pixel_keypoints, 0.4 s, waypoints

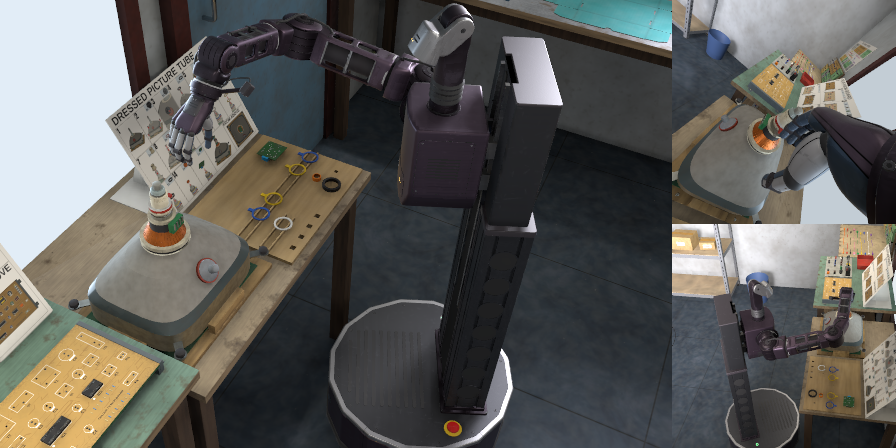R -284 -148 1609, -5 73 68, -53 56 -64, 52, tips 12 7 105, 18 71 106, 3 71 105, -11 72 102, -23 74 92. Base. Camera 2067, 3 -72 -70

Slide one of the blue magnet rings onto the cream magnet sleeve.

R394346582399397577393425578t500501500i500500500m500500500r500501500l500500500 B500500500
